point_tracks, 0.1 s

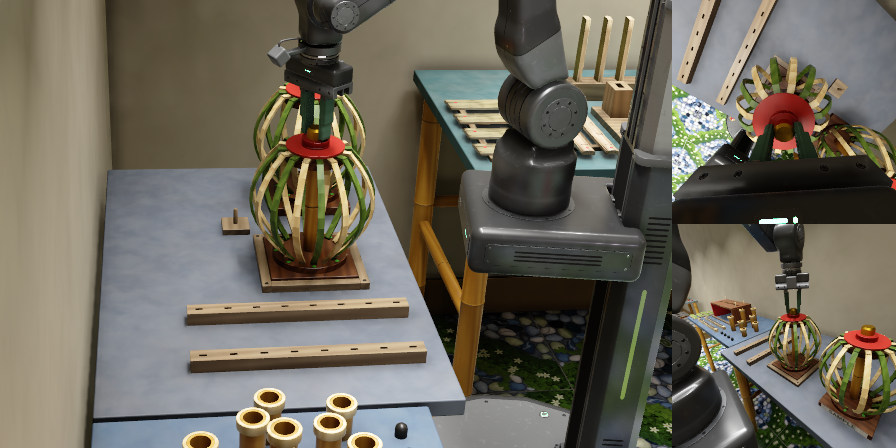R -33 -158 1859, -5 88 47, -73 -35 58, 29. Base. Camera 1742, 5 -88 -46
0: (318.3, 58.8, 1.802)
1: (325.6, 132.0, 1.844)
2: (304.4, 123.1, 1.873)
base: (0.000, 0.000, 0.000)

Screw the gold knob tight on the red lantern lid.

0: (318.4, 59.0, 1.803)
1: (316.9, 130.2, 1.850)
2: (313.1, 125.6, 1.867)
